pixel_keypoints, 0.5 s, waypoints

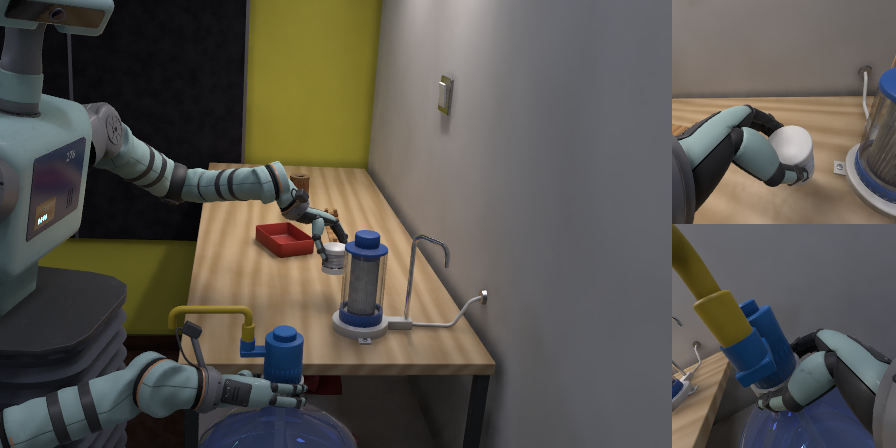R -86 246 1119, 42 10 90, 88 21 -44, 58, tips 13 6 105, 18 77 106, 3 77 106. L -3 62 1538, 31 95 -7, -69 17 -70, 42, tips 12 -10 105, 17 -65 105, 3 -65 105. Base. Camera 640, 7 -95 -31

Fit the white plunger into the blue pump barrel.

R402750499426728497462747502t504547484i498476499m501478496 L461468441468558442486551435t504458485i499529491m501516495 B500500500
